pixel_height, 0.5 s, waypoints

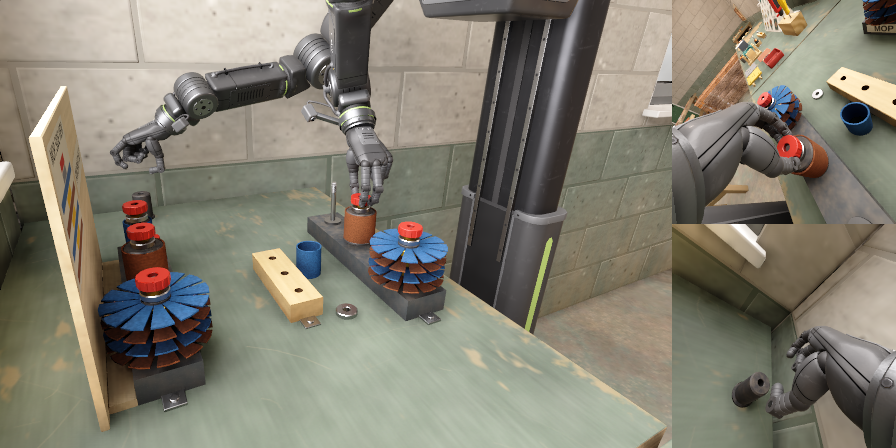R -400 256 845, -18 98 -1, -98 -18 -9, 26, tips 13 13 90, 13 66 91, 5 36 63, -9 33 56, -18 33 50. L 52 238 687, 0 100 0, -41 0 91, 27, tips 12 -19 105, 20 -58 105, 4 -59 105, -9 -36 47, -18 -35 43. Base. Camera 358, 1 39 92, 100 -4 0

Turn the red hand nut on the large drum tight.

R138171102500500500501t500500500i500500500m500500500r500500500l500500500 L361195121500399500504t500502500i500498500m500497500r500501500l500500500 B500500500
